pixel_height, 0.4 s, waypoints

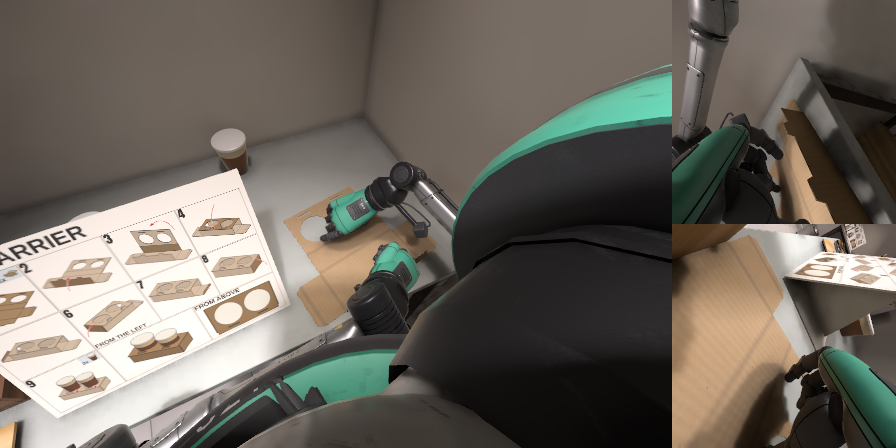R 24 580 373, -24 91 35, -83 -1 -56, 52, tips 13 1 125, 14 93 126, 6 43 71, -10 41 63, -21 39 57. L 93 501 218, -29 87 41, -82 0 -58, 47, tips 15 -4 123, 15 -90 124, 6 -43 74, -10 -40 66, -21 -39 59. Base. Head -36 54. Camera 593, 2 83 56, 100 -3 0

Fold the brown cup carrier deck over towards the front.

R338231011499501500502t502498500i501502500m500500501r500500501l500500501 L377275092500500500499t499500500i500501500m500500499r500500500l500500500
